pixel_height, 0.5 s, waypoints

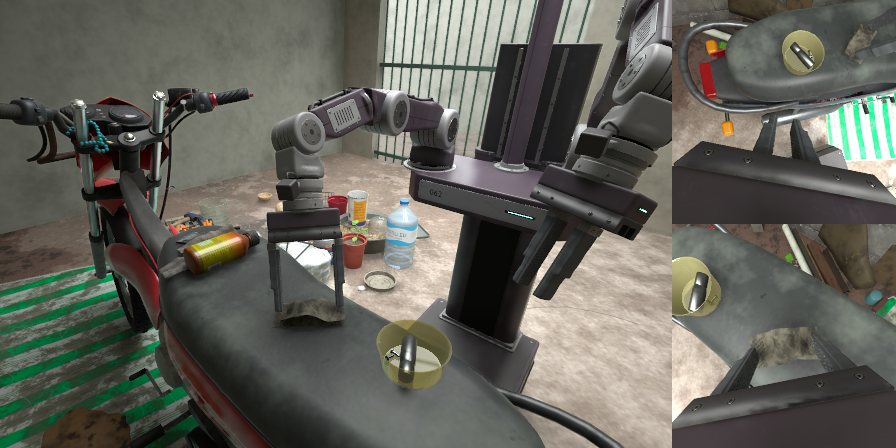R -38 356 451, 8 90 -42, -99 4 -10, 84. L 263 266 379, -36 92 -13, -34 0 94, 22. Camera 384, 1 44 90, 100 -1 0

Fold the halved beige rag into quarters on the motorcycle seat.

R305305020491501499526 L534282117
